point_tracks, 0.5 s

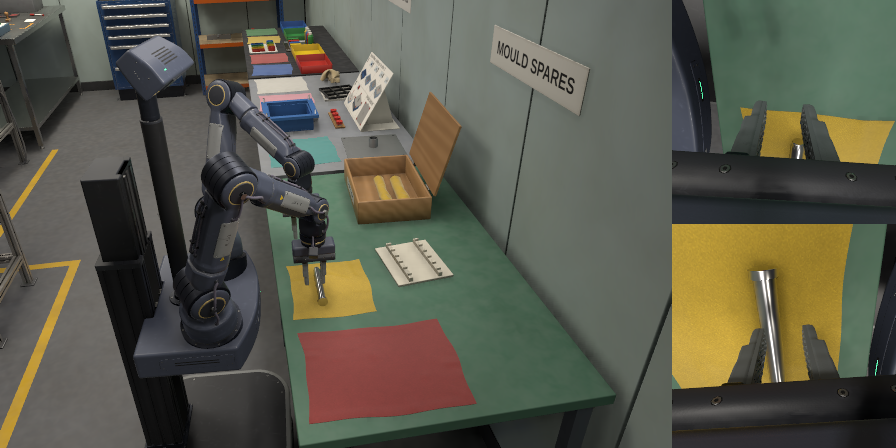R -58 151 1511, 2 86 51, -99 9 -12, 33. L -100 28 1647, 2 86 51, 99 -9 12, 31. Base. Camera 948, -2 -86 -51
0: (312.1, 241.3, 1.450)
1: (323.4, 277.2, 1.514)
2: (304.1, 279.1, 1.508)
10: (299.7, 196.8, 1.586)
11: (310.2, 231.7, 1.650)
12: (293.0, 233.2, 1.644)
base: (0.000, 0.000, 0.000)

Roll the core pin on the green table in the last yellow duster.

0: (300.5, 252.6, 1.411)
1: (312.4, 289.1, 1.475)
2: (292.6, 291.0, 1.469)
10: (295.1, 217.9, 1.540)
11: (306.1, 252.9, 1.604)
12: (288.4, 254.5, 1.598)
